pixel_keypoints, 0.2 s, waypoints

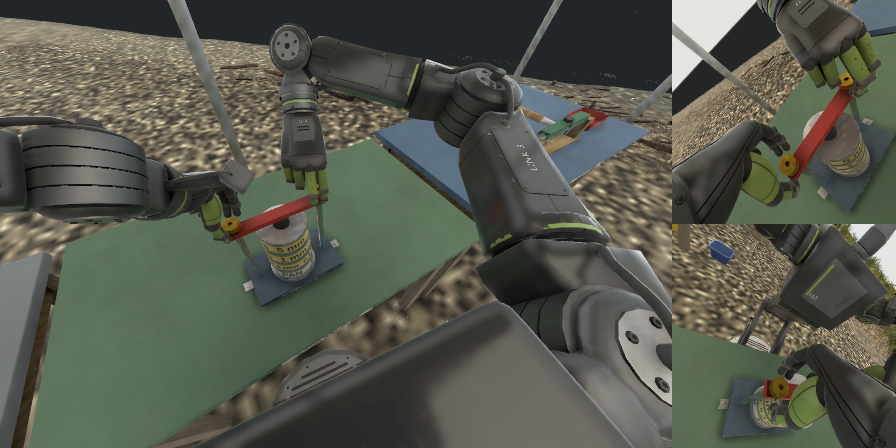R -39 -72 455, -1 62 79, 13 78 -61, 43, tips 15 18 124, 24 76 125, 7 76 125, -10 40 66, -22 39 60. L -191 -1 398, 0 61 79, 12 78 -61, 43, tips 15 -18 124, 23 -76 126, 6 -76 126, -10 -40 66, -22 -39 60. Base. Head -22 52. Camera 1292, 0 -61 -79

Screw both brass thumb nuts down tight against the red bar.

R474364500471432496488461504t500501500i500500500m500499500r500500500l500500500 L359416500398513513388482490t500499500i500501500m500501500r500500500l500500500 B500500500 E501500
